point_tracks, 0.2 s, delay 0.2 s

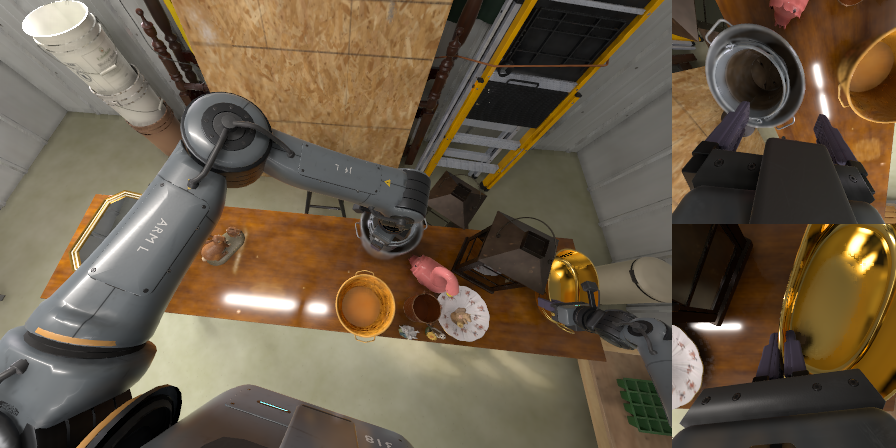R 703 264 781, 2 2 100, 100 -8 -2, 9. L 146 26 682, 8 26 96, -58 80 -16, 94. Base. Camera 1665, 0 -36 -93
0: (581.7, 315.2, 0.661)
1: (540.0, 302.0, 0.782)
2: (548.8, 301.3, 0.781)
10: (390.9, 221.0, 0.567)
11: (374.0, 247.6, 0.673)
12: (395.3, 216.4, 0.692)
base: (0.000, 0.000, 0.000)

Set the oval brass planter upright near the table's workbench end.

0: (571.6, 315.3, 0.691)
1: (534.6, 302.1, 0.811)
2: (540.5, 301.6, 0.810)
10: (390.9, 220.9, 0.567)
11: (374.0, 247.6, 0.673)
12: (395.3, 216.3, 0.692)
